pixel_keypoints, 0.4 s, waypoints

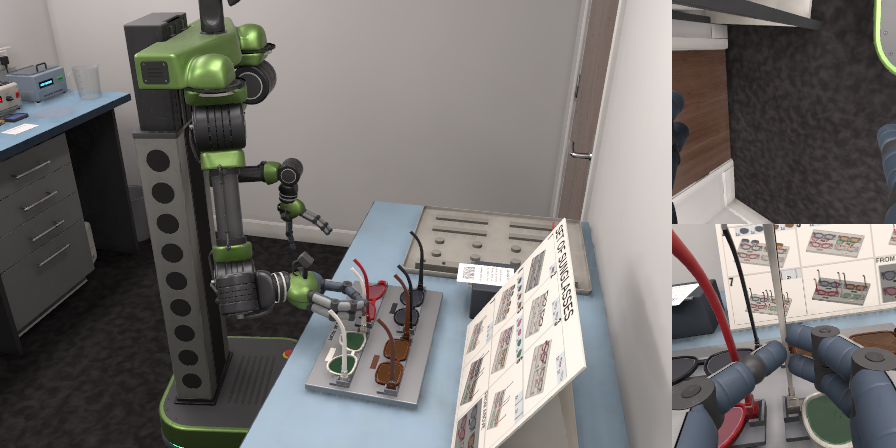R 45 153 1189, 94 23 -24, -32 44 -84, 0, tips 0 -7 144, 12 9 147, -12 9 146. L -87 47 2062, 51 84 19, -80 38 47, 126, tips 0 75 145, 12 -74 147, -12 -74 147. Base. Camera 1652, -2 -90 -44

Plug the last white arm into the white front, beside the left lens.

R464594500523611503519624497t500494500i500506500m500505500 L454474500456531500490507500 B500500499
